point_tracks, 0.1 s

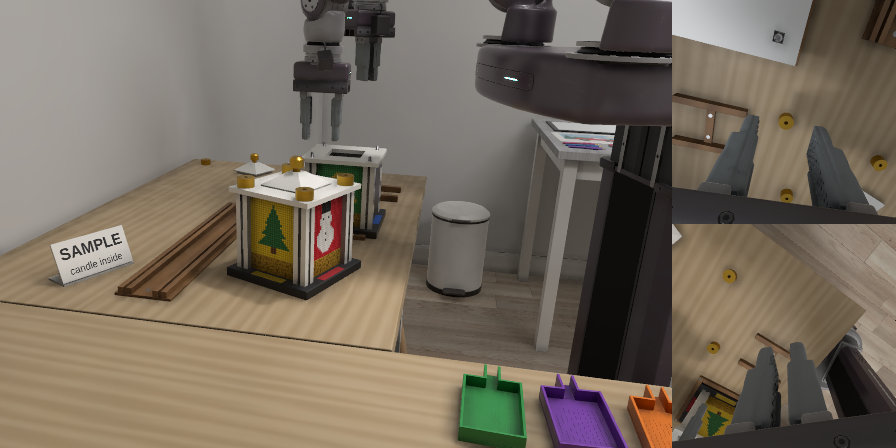R 63 -304 1217, -4 95 32, 83 -15 54, 13. L -27 -164 1076, -4 95 32, -99 -7 11, 42. Base. Camera 314, 3 -95 -32
0: (369.1, 11.0, 1.179)
1: (359.4, 73.7, 1.208)
2: (372.4, 73.5, 1.226)
10: (321.8, 62.9, 1.038)
11: (302.8, 130.8, 1.080)
12: (336.9, 132.7, 1.073)
base: (0.000, 0.000, 0.000)

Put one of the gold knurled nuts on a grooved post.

0: (369.0, 11.1, 1.179)
1: (359.4, 73.7, 1.208)
2: (372.3, 73.5, 1.226)
10: (320.1, 80.5, 1.071)
11: (301.6, 147.0, 1.100)
12: (333.9, 146.4, 1.117)
